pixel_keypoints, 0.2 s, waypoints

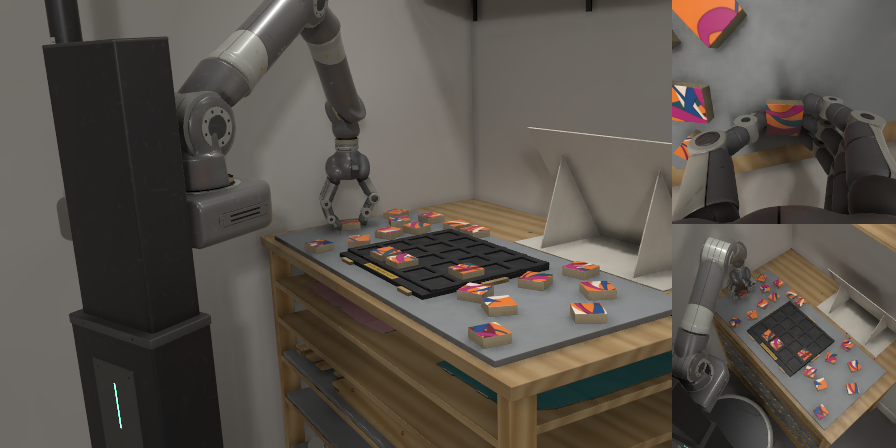R 34 -16 1884, 4 97 24, -99 7 -12, 46, tips 0 -35 176, 30 33 178, 0 34 178, -30 33 178. Base. Camera 482, -6 -97 -24

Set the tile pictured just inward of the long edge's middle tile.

R511421500522488500502491501t500505499i500497500m500495499r500497499 B500500500
